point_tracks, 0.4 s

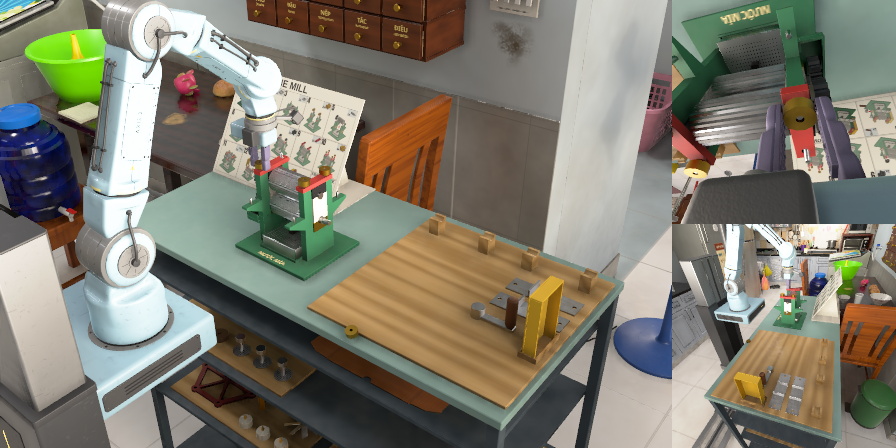R -158 -132 1664, 3 86 52, -77 -31 56, 25. Base. Camera 955, -3 -86 -52
0: (258.9, 112.0, 1.602)
1: (270.5, 165.7, 1.652)
2: (256.0, 160.2, 1.677)
base: (0.000, 0.000, 0.000)

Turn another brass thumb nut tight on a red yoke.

0: (258.9, 112.0, 1.602)
1: (273.0, 166.6, 1.647)
2: (253.6, 159.3, 1.681)
